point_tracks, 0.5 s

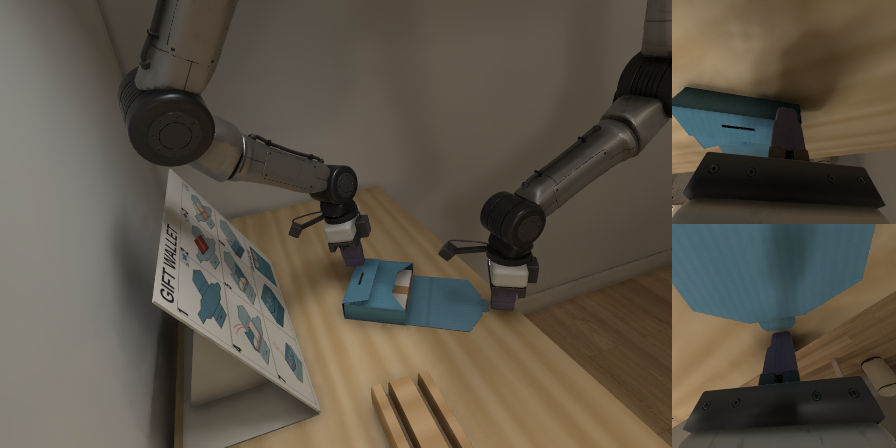R 303 142 720, 12 87 49, 25 -50 83, 0. L 39 73 823, 27 86 44, 25 -50 83, 0. Base. Camera 516, -9 -87 -49
0: (507.7, 245.7, 0.662)
1: (502.0, 304.6, 0.712)
2: (500.9, 297.3, 0.728)
10: (338.4, 207.5, 0.770)
11: (354.6, 255.3, 0.831)
12: (352.5, 260.8, 0.814)
base: (0.000, 0.000, 0.000)

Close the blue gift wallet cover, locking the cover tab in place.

0: (502.8, 245.6, 0.663)
1: (497.4, 304.5, 0.713)
2: (496.3, 297.1, 0.730)
10: (339.2, 210.6, 0.773)
11: (354.7, 258.2, 0.834)
12: (352.7, 263.7, 0.818)
